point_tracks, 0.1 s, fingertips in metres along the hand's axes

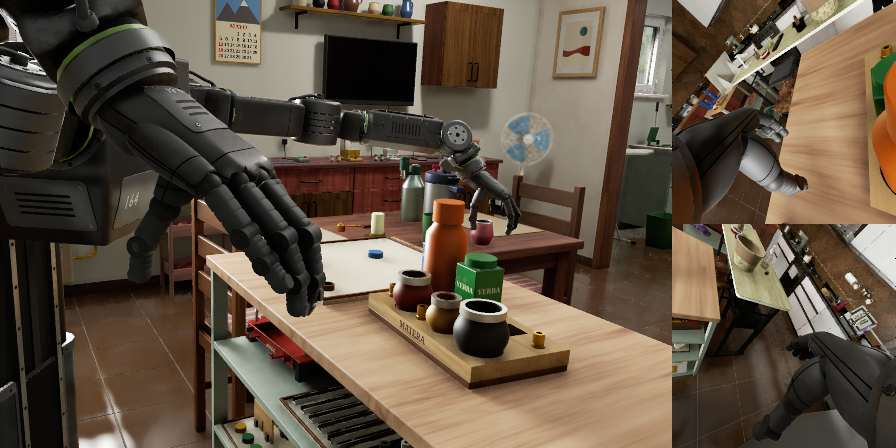R -68 35 352, -2 97 22, 95 9 -28, 81, tips 13 -17 100, 18 95 101, 3 95 102, -10 96 99, -24 93 82. L 325 6 1232, -3 98 20, -92 -11 37, 58, tips 13 -3 105, 20 -74 106, 5 -75 105, -9 -34 56, -18 -33 50. Base. Camera 426, 4 -98 -21
0: (216.0, 75.4, 0.325)
1: (148.1, 273.1, 0.366)
2: (299.8, 292.3, 0.338)
3 thumb: (0.013, -0.017, 0.100)
4 index: (0.018, 0.095, 0.101)
5 middle: (0.003, 0.095, 0.102)
6 ring: (-0.010, 0.096, 0.099)
7 little: (-0.024, 0.093, 0.082)
10: (495.3, 168.8, 1.207)
11: (471.5, 224.1, 1.246)
12: (509.7, 228.1, 1.217)
13 thumb: (0.013, -0.003, 0.105)
14 index: (0.020, -0.074, 0.106)
15 middle: (0.005, -0.075, 0.105)
16 ring: (-0.009, -0.034, 0.056)
17 little: (-0.018, -0.033, 0.050)
base: (0.000, 0.000, 0.000)

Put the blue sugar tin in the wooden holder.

0: (215.9, 75.1, 0.325)
1: (148.2, 272.9, 0.366)
2: (299.9, 292.0, 0.338)
3 thumb: (0.013, -0.017, 0.099)
4 index: (0.018, 0.095, 0.100)
5 middle: (0.003, 0.096, 0.102)
6 ring: (-0.010, 0.095, 0.099)
10: (470.1, 163.0, 1.269)
11: (447.2, 215.7, 1.306)
12: (483.7, 219.3, 1.282)
13 thumb: (0.013, -0.004, 0.105)
17 little: (-0.018, -0.033, 0.049)
